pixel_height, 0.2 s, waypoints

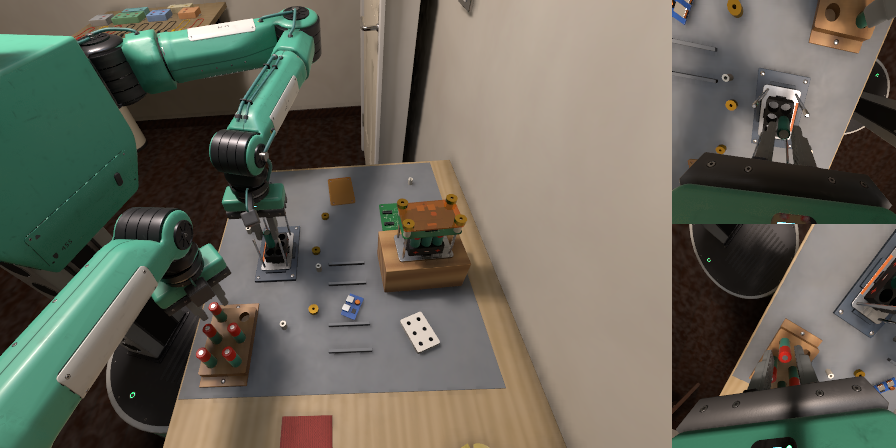R -262 521 270, 0 100 0, 74 0 67, 31. L -182 516 435, -1 100 0, -100 -1 -2, 23. Base. Camera 592, -5 75 66, 100 7 0

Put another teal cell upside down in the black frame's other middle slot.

R212306068500500500500 L266230082500500499500 B501500501
